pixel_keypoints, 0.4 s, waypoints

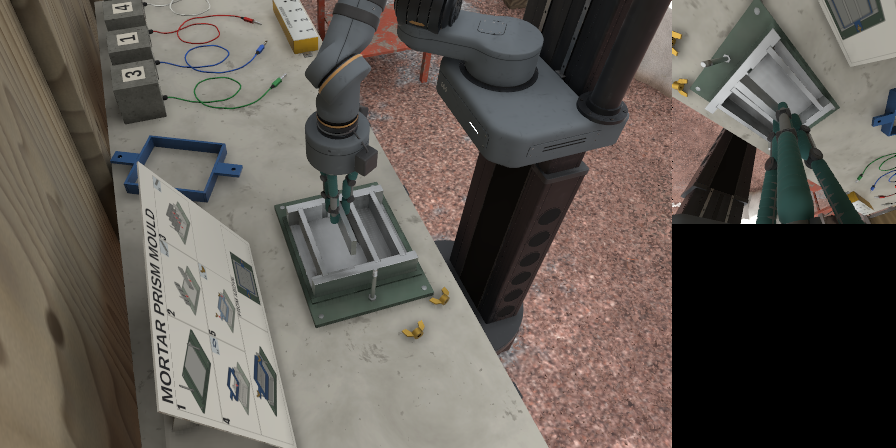R 1 -26 1024, -1 63 77, -95 23 -20, 18. Base. Camera 894, 1 -64 -77

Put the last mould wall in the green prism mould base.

R500425524506491520492497522 B500500500
